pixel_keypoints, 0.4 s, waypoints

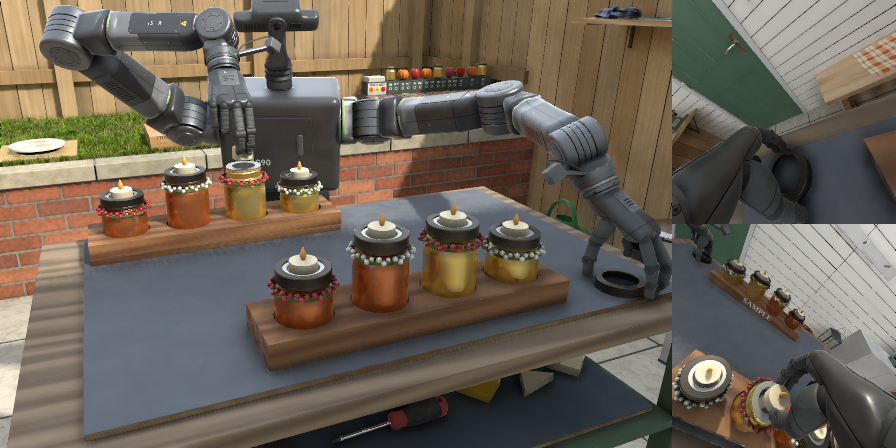R -175 -146 1066, 1 94 35, 32 33 -89, 31, tips 15 23 124, 24 69 126, 6 69 125, -10 41 61, -21 40 55. L 445 85 906, 1 94 35, -67 -25 70, 85, tips 15 3 124, 24 -97 126, 7 -97 125, -10 -40 66, -21 -39 59. Base. Camera 1290, 0 -93 -36

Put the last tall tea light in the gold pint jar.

R402301507404396499408403512t500505499i499498499m500498500r500500500l500500500 L793471500747564502817597498i500500500m500499500r500500500l500500500 B500500500
